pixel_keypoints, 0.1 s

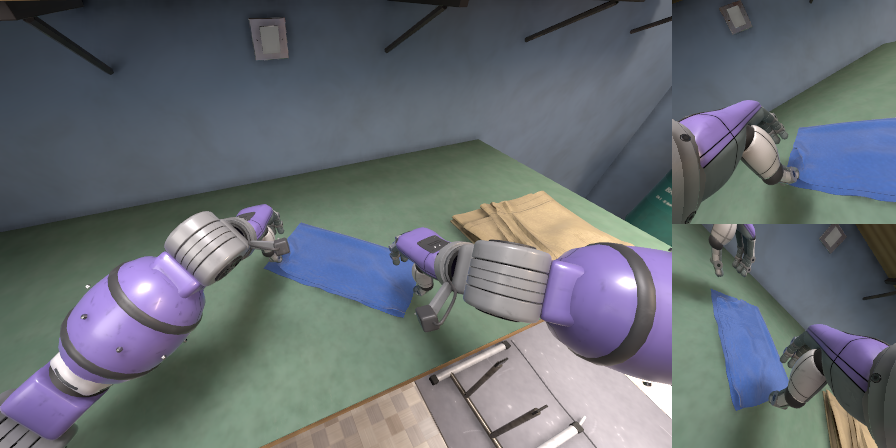R 132 90 487, 7 55 83, -38 -75 54, 49, tips 15 15 124, 21 79 125, 4 79 125, -13 79 122. L -119 39 543, 18 51 84, 13 83 -53, 49, tips 15 -15 124, 21 -79 126, 4 -79 125, -12 -79 122. Base. Head 5 42. Camera 496, 0 -74 -67

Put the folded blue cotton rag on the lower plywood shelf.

R584510495582592487560541496t500499500i500501500m500500500r500500500 L417469491441547486441500495t500501500i500500500m500500500r500500500 B500500500
